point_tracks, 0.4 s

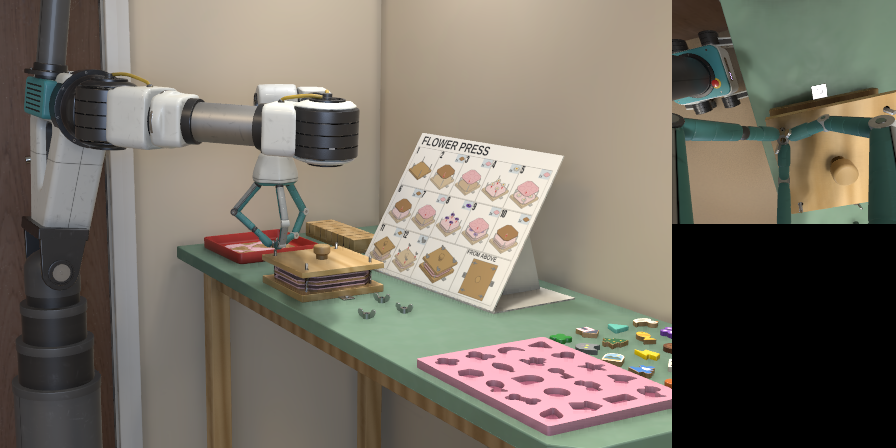R -114 65 2100, 0 98 20, 97 5 -23, 10, tips 0 -13 167, 10 6 167, -9 5 168. Base. Camera 518, 0 -98 -19
0: (274.6, 194.8, 2.076)
1: (267.6, 256.4, 2.103)
2: (282.7, 257.3, 2.096)
3: (0.000, -0.013, 0.167)
4: (0.010, 0.006, 0.167)
5: (-0.009, 0.005, 0.168)
base: (0.000, 0.000, 0.000)

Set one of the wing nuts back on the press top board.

0: (274.9, 201.1, 2.078)
1: (270.4, 262.8, 2.103)
2: (280.5, 263.4, 2.099)
3: (0.000, -0.010, 0.166)
4: (0.007, 0.004, 0.166)
5: (-0.007, 0.003, 0.166)
